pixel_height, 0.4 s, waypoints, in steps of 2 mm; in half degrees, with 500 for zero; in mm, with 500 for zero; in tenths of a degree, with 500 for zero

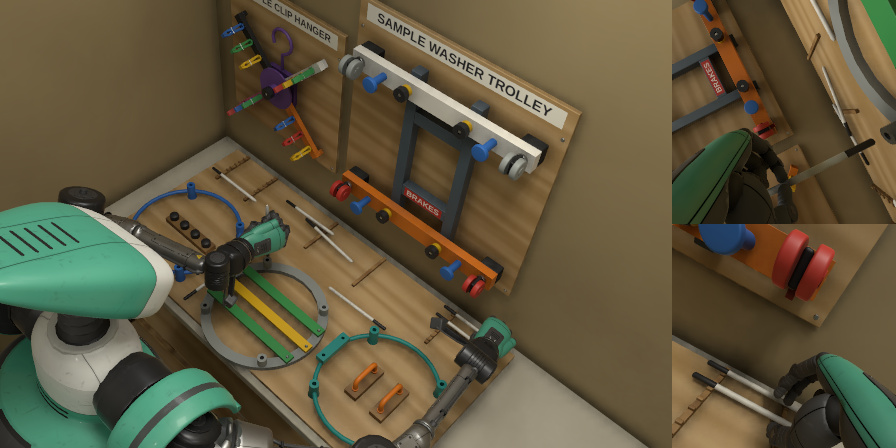R 386 1327 860, 1 94 33, 66 -25 71, 26, tips 15 26 125, 24 68 126, 6 67 126, -10 40 66, -21 39 60. L -84 1209 1083, -9 25 97, -100 1 -9, 0, tips 18 -37 106, 19 -54 108, 7 -45 63, -10 -43 56, -22 -42 51. Base. Camera 2204, 4 75 67, 100 -6 0

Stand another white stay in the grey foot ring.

R479340437500500499501t500500500i500500500m500500500r500500499l500500500 L267221496500500500501t501494498i501505497m500500500r500500500l500500500 B500500500
